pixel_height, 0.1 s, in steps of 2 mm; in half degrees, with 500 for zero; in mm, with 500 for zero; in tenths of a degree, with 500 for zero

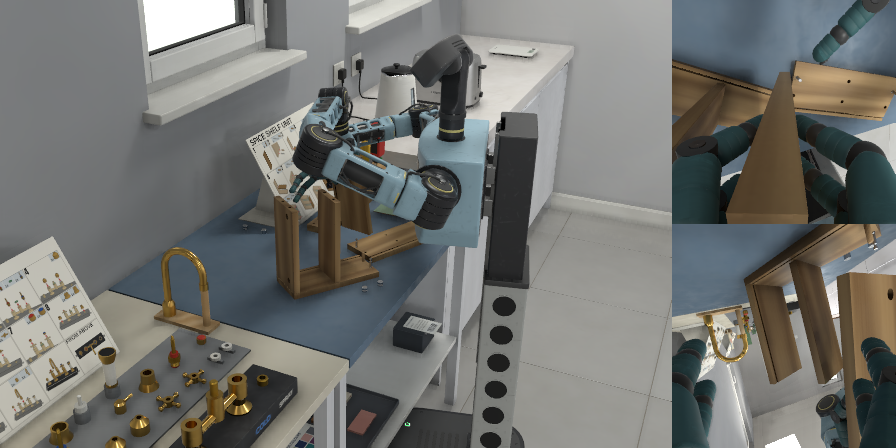R -56 883 2063, -13 32 -94, 95 -23 -21, 112, tips 18 -66 131, 19 66 131, -19 65 132, -19 -65 132. L 22 807 1965, 13 99 5, 68 -12 72, 9, tips 19 11 130, 19 -14 131, -19 -14 131, -19 11 130. Base. Camera 1869, 0 43 90, 100 0 0

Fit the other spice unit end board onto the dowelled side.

R316190493500500500499t500501500i500500500m500499500r500500500 L366179532498528511491t500473483i500542469m500541469r500462471 B500500500
